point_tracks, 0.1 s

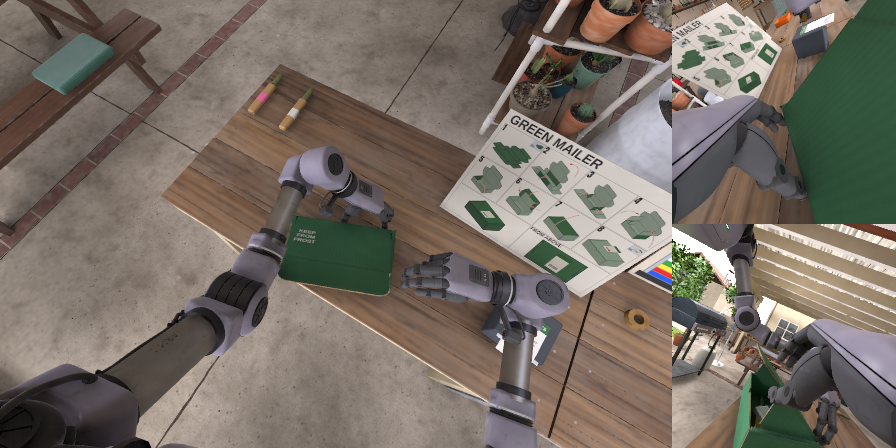R 157 125 617, -76 18 63, -62 -52 -59, 39, tips 15 20 124, 23 74 125, 5 74 125, -11 40 66, -27 38 59. L 74 -5 797, -2 49 87, -100 -6 1, 89, tips 15 5 124, 25 -98 126, 5 -99 126, -11 -40 66, -27 -38 59. Base. Camera 811, 0 -36 -93
0: (476.2, 281.8, 0.542)
1: (420.3, 291.3, 0.635)
2: (406.5, 279.3, 0.600)
3: (0.015, 0.020, 0.124)
4: (0.023, 0.074, 0.125)
5: (0.005, 0.074, 0.125)
6: (-0.011, 0.040, 0.066)
7: (-0.027, 0.038, 0.059)
10: (369.1, 194.8, 0.692)
11: (342.7, 219.7, 0.798)
12: (384.7, 222.4, 0.796)
13: (0.015, 0.005, 0.124)
14: (0.025, -0.098, 0.126)
15: (0.005, -0.099, 0.126)
16: (-0.011, -0.040, 0.066)
17: (-0.027, -0.038, 0.059)
base: (0.000, 0.000, 0.000)

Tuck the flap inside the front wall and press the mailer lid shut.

0: (473.6, 283.7, 0.543)
1: (418.3, 291.5, 0.638)
2: (404.4, 280.3, 0.602)
3: (0.015, 0.019, 0.124)
5: (0.005, 0.073, 0.125)
6: (-0.012, 0.040, 0.065)
10: (368.9, 194.9, 0.693)
11: (342.6, 219.8, 0.798)
12: (384.6, 222.6, 0.797)
